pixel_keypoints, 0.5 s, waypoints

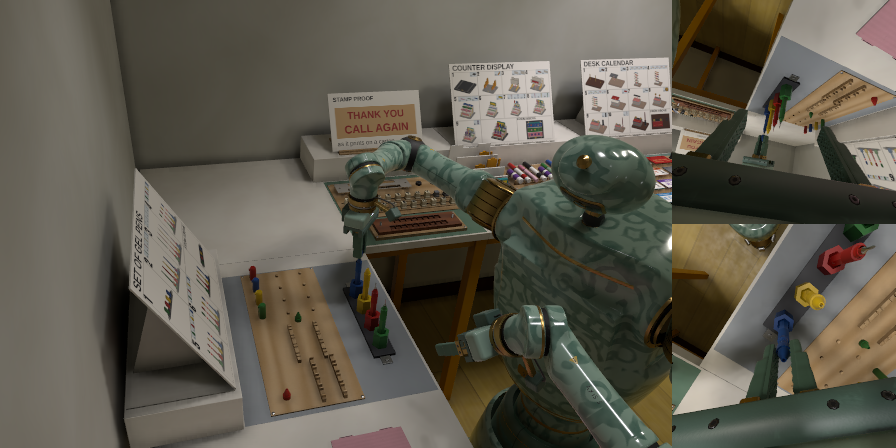R 57 64 1347, -4 86 52, -40 46 -79, 15. L 229 214 1015, -37 26 89, -88 22 -43, 80. Base. Camera 901, 5 -85 -53

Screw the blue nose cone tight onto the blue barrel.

R524482506522542505522551508 L666666500 B500500500
